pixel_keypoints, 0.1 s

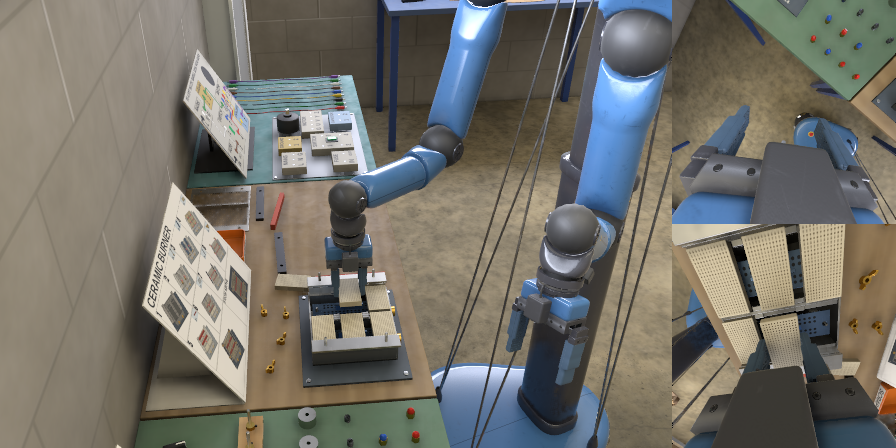R 28 137 1452, 2 83 56, -100 6 -6, 45. L 325 216 1083, -13 94 32, -54 -34 77, 94. Base. Camera 1841, -2 -83 -56

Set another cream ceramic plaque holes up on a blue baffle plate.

R511529502525595502499597502 B500500500
